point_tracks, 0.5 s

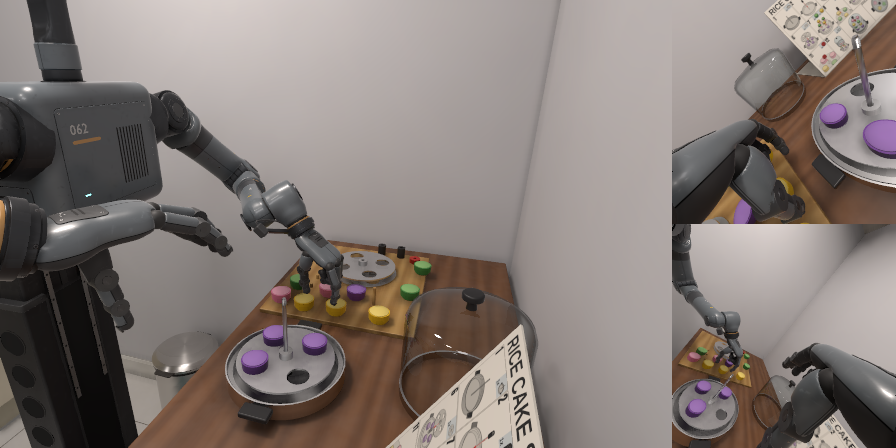R -186 58 440, 34 68 65, 61 -68 41, 96, tips 17 -13 122, 29 106 123, 6 107 125, -18 107 121. L -33 151 887, 0 93 36, -87 -18 46, 39, tips 17 -8 124, 27 -84 125, 6 -43 75, -13 -40 66. Base. Camera 544, 1 -94 -35
0: (85.1, 197.0, 0.362)
1: (122.7, 317.2, 0.417)
2: (204.9, 239.1, 0.464)
3: (0.017, -0.013, 0.122)
4: (0.029, 0.106, 0.123)
5: (0.006, 0.107, 0.125)
6: (-0.018, 0.107, 0.121)
10: (319.6, 241.7, 0.844)
11: (309.2, 287.9, 0.901)
12: (331.8, 294.8, 0.873)
13: (0.017, -0.008, 0.124)
14: (0.027, -0.084, 0.125)
15: (0.006, -0.043, 0.075)
16: (-0.013, -0.040, 0.066)
base: (0.000, 0.000, 0.000)

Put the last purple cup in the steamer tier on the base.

0: (85.2, 197.0, 0.362)
1: (122.7, 317.3, 0.416)
2: (205.0, 239.2, 0.464)
10: (353.4, 227.7, 0.928)
11: (344.1, 269.5, 0.991)
12: (361.1, 278.3, 0.950)
14: (0.027, -0.083, 0.125)
15: (0.006, -0.044, 0.075)
